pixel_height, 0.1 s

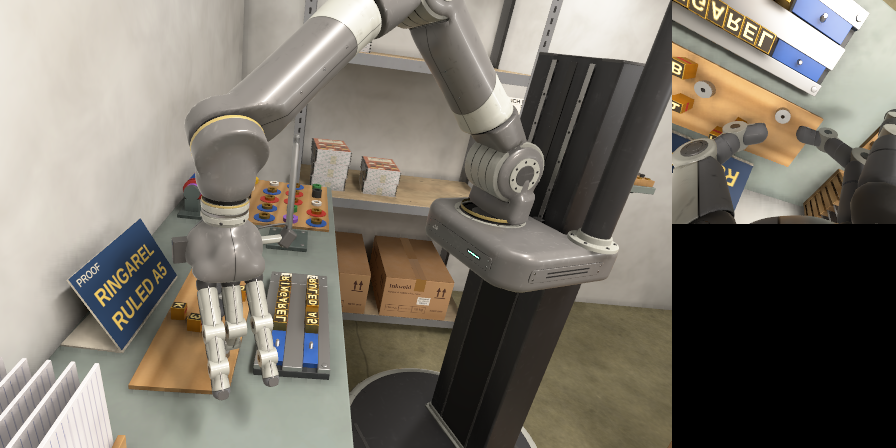R -116 404 507, 0 100 0, 45 0 -89, 35, tips 0 -32 159, 30 126 156, 0 25 160, -30 124 157. Base. Camera 463, 5 39 92, 99 -13 0

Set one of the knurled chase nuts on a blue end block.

R220336043500500500497t500504499i500500501m500501500r500500500 B500500500
